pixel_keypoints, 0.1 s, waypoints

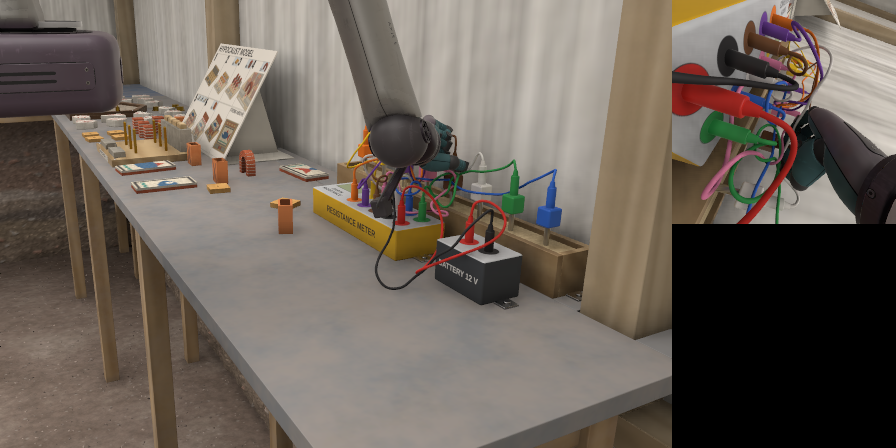R 200 -94 1054, 82 23 52, -42 -37 83, 0, tips 14 37 105, 18 56 108, 7 45 62, -10 43 56, -22 42 51. Base. Camera 352, 1 -95 -31

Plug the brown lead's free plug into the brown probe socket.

R563380502624416501616411501t507522485i505478484m500499501r500500500l500500500 B500500500
